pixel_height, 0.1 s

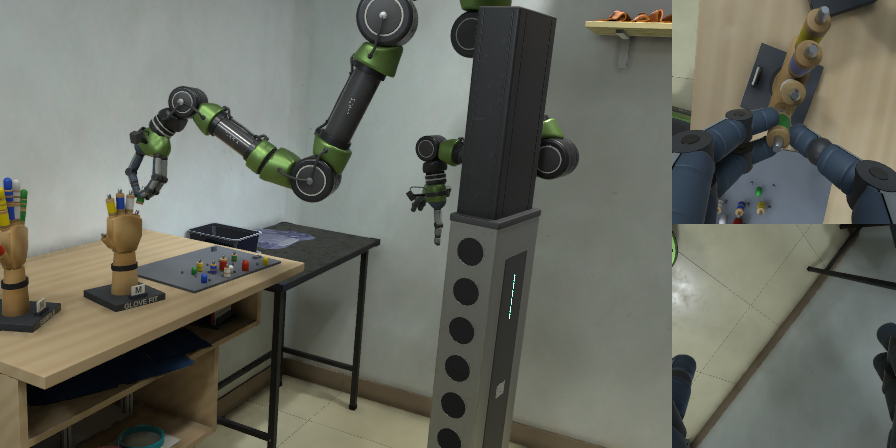R 298 419 1942, -4 87 49, -34 -48 81, 126, tips 0 -75 146, 12 74 147, -12 74 147. L -435 301 1546, -16 95 -25, -90 -4 43, 5, tips 0 11 145, 12 -12 146, -12 -11 146. Base. Camera 552, 1 22 98, 100 -7 0

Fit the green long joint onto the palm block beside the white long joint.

R426222134i500500500m500500500 L139195241500500502495t500489495i500511496m500508497 B500500500
